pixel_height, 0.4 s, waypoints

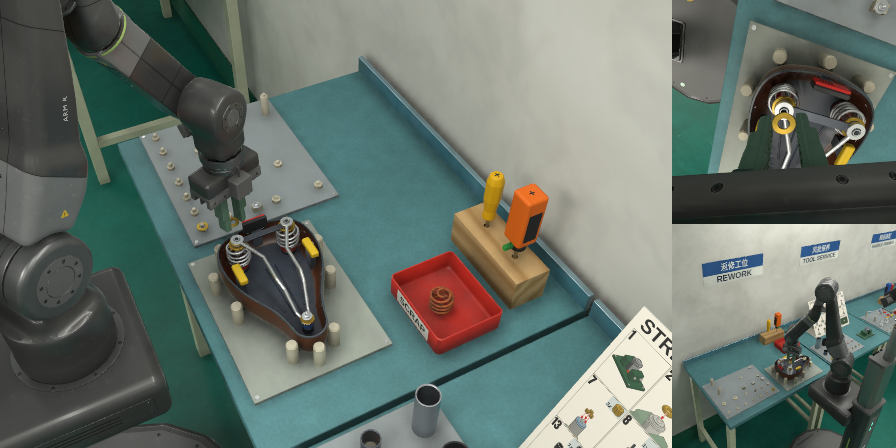R -186 851 845, 0 100 0, 65 0 76, 22. Base. Camera 1002, -1 72 70, 100 1 0

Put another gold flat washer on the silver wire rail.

R235230125500500500495 B500500500
